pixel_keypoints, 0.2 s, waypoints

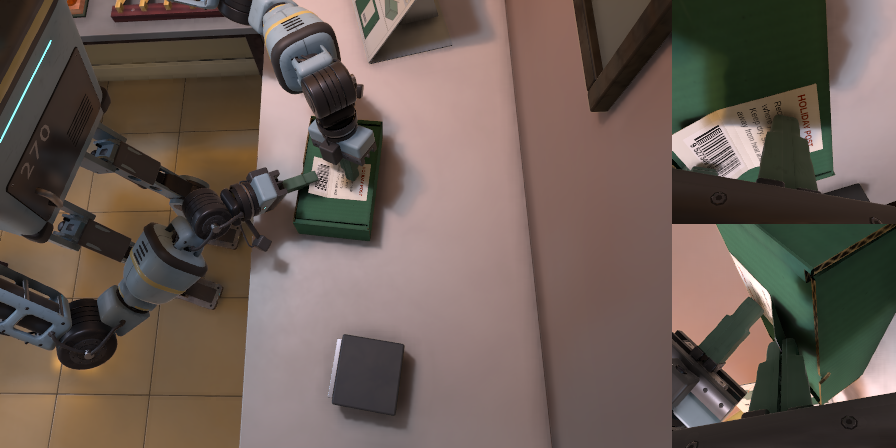R -50 -87 996, 85 -33 41, -34 24 91, 0. L 30 -98 993, 20 55 81, 79 40 -47, 0. Base. Camera 1005, -9 -30 -95

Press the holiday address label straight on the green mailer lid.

R416459498475425492470434504 L503360508519427507511422507 B501500500
